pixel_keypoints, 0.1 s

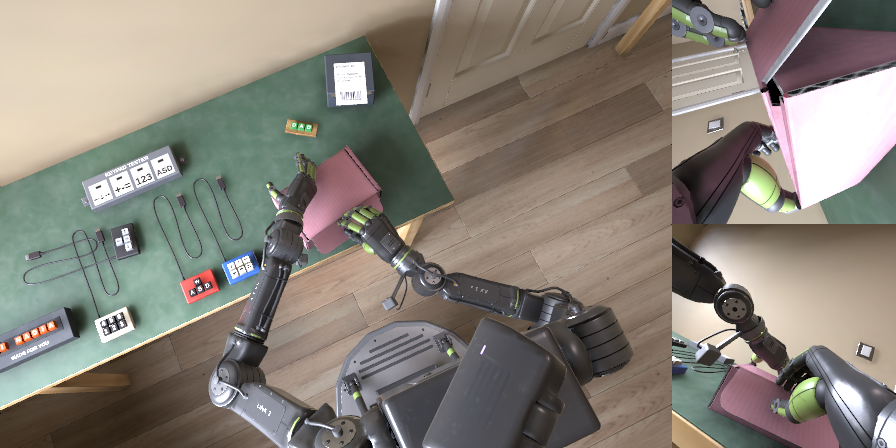R 23 6 1317, -69 -29 66, -35 -66 -66, 18, tips 14 28 126, 21 61 125, 4 60 125, -12 61 121, -27 63 109. L -118 -114 1354, -51 -57 65, -81 57 -14, 71, tips 16 -3 125, 20 -89 125, 4 -90 125, -13 -91 121, -27 -92 108. Base. Camera 1349, -2 -26 -96

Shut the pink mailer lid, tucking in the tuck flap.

R547523500510505498505491501t498500500i500499500r499502500l500500500 L474469501435444501466412501t500500500i502498501r500500500l500500500 B500500500
